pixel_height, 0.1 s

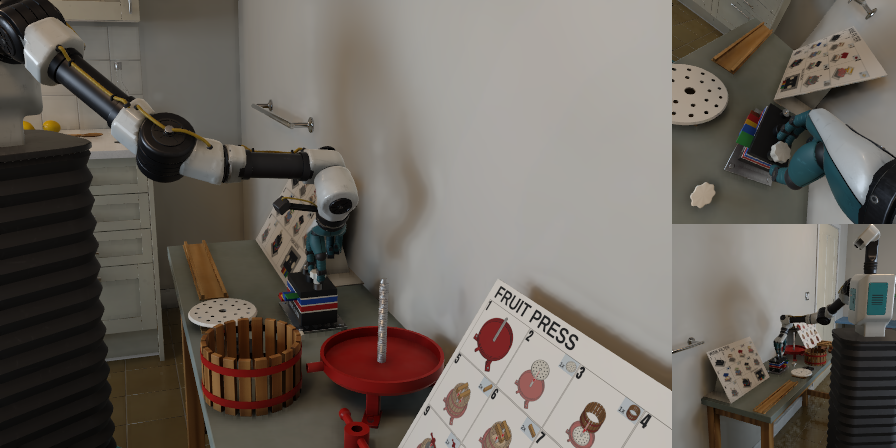R -32 475 1301, 0 100 0, -20 0 98, 40, tips 15 19 124, 24 74 126, 7 74 125, -10 40 66, -22 39 60. Base. Camera 596, 0 27 96, 100 -1 0

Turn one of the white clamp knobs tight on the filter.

R317271120500501500477t500512500i499486500m500488500r500500499l500500500 B500500500
